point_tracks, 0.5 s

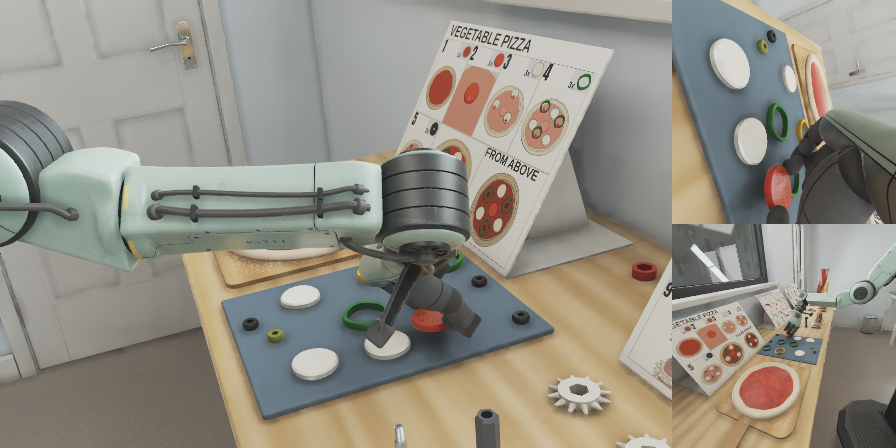R 114 99 779, 56 57 60, -58 -26 78, 24, tips 22 26 128, 22 85 131, 8 53 82, -13 50 73. Base. Camera 1299, -12 -91 -39
0: (381.6, 253.5, 0.707)
1: (451.9, 319.5, 0.762)
2: (424.6, 305.5, 0.796)
3: (0.022, 0.026, 0.128)
4: (0.022, 0.085, 0.131)
5: (0.008, 0.053, 0.082)
6: (-0.013, 0.050, 0.073)
base: (0.000, 0.000, 0.000)

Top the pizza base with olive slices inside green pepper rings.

0: (341.6, 203.0, 0.766)
1: (408.3, 266.1, 0.825)
2: (385.3, 256.3, 0.856)
3: (0.022, 0.027, 0.128)
4: (0.022, 0.081, 0.130)
6: (-0.013, 0.049, 0.074)
